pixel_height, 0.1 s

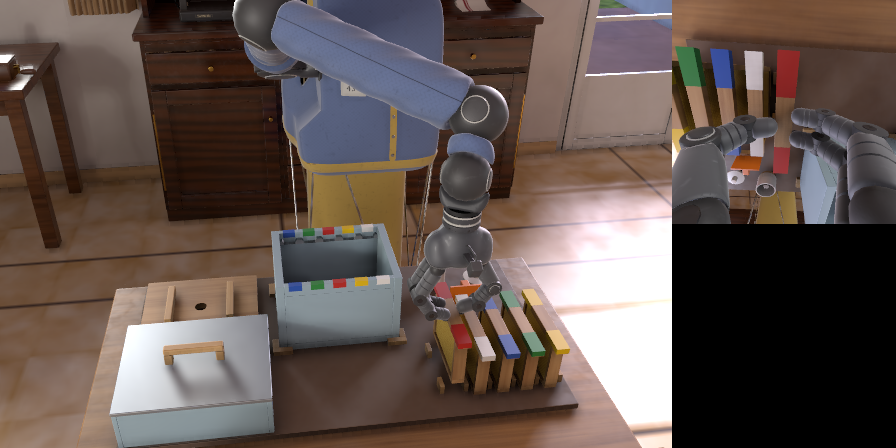R 194 744 911, 0 100 0, -99 0 -12, 15, tips 0 -19 159, 15 18 160, -15 18 160. Base. Camera 893, 0 53 85, 100 1 0

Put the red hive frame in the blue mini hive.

R450291190500500500485t500504498i500497499m500497499
